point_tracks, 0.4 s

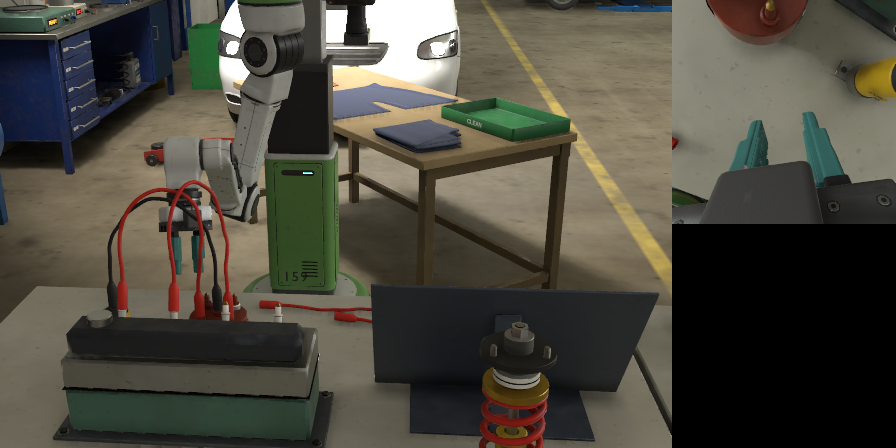R -297 87 1643, 4 100 1, -83 4 -55, 36. Base. Camera 1578, -1 -93 -36
0: (183.9, 206.6, 1.642)
1: (199.5, 265.6, 1.659)
2: (173.4, 267.6, 1.628)
base: (0.000, 0.000, 0.000)

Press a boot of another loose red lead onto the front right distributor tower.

0: (230.0, 211.9, 1.650)
1: (237.8, 268.7, 1.690)
2: (215.0, 271.3, 1.652)
